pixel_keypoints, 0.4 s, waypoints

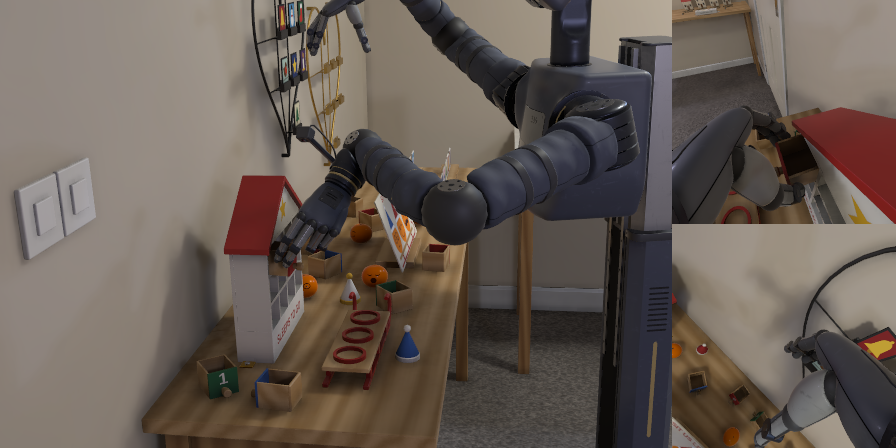R 9 -386 1895, 4 96 29, -100 6 -6, 96, tips 15 -12 123, 21 106 124, 4 106 125, -13 107 122, -28 104 102. L -80 47 1476, -49 80 34, 19 -28 94, 54, tips 15 -12 124, 24 -81 126, 7 -81 125, -10 -43 56, -22 -42 51. Base. Camera 667, -4 -96 -29

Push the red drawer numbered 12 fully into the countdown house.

R501155500t500500500 L507452507478525512466549502t500509500i500491500m500491500r500502507l501502506 B500500500
